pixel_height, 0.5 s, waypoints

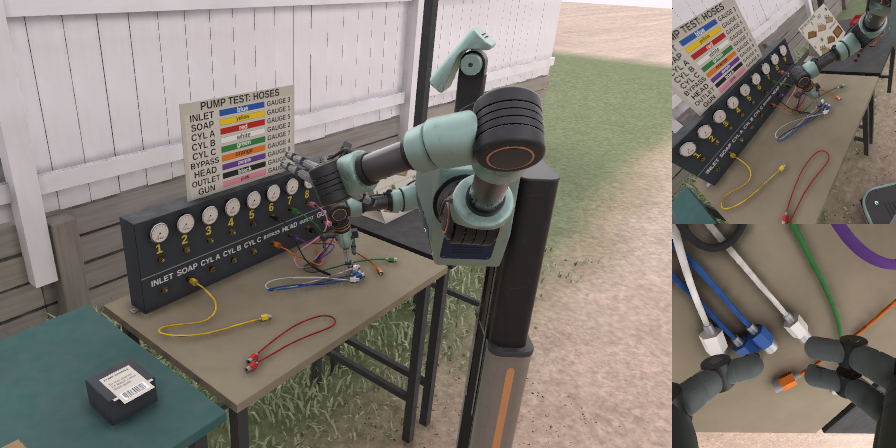R 80 919 1725, 24 93 29, 1 -30 95, 28, tips 0 -23 130, 12 22 131, -12 22 131. L 0 428 1154, -2 34 94, 91 40 -13, 126, tips 0 102 126, 12 -103 129, -12 -103 129. Base. Camera 981, 1 42 91, 100 -3 0

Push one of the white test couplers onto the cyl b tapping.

R350258065501500500501t500500500i500500500m500500500 L329183553501500500500t500500500i500500500m500500500 B503547500
